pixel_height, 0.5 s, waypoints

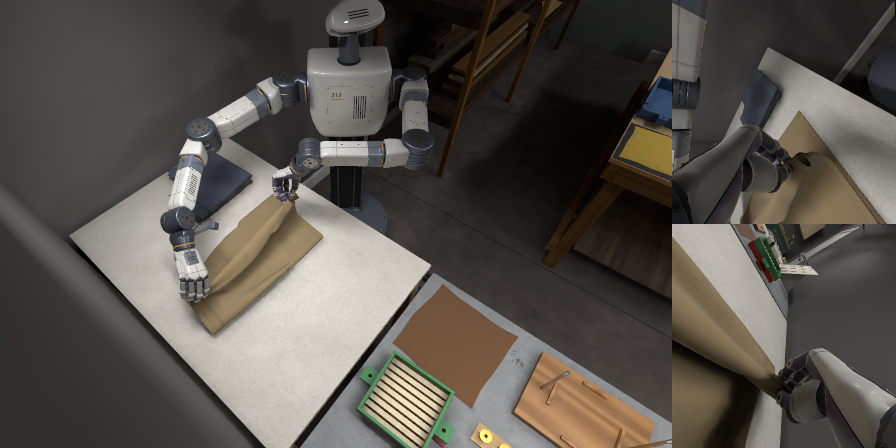R -428 981 494, -20 88 -43, 66 -21 -73, 1, tips 18 46 120, 25 63 126, 4 61 125, -12 55 122, -28 56 109. L -175 935 832, -11 93 -35, 73 -17 -67, 0, tips 18 -47 123, 21 -61 128, 4 -52 125, -13 -47 122, -28 -49 109. Base. Camera 1061, -1 80 61, 100 2 0

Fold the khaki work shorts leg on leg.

R195292060500500500499t501524486i495478491m501489495r500500499l500500500 L283198087498500499500t499488495i499518494m500503499r500500500l500500500 B500500500
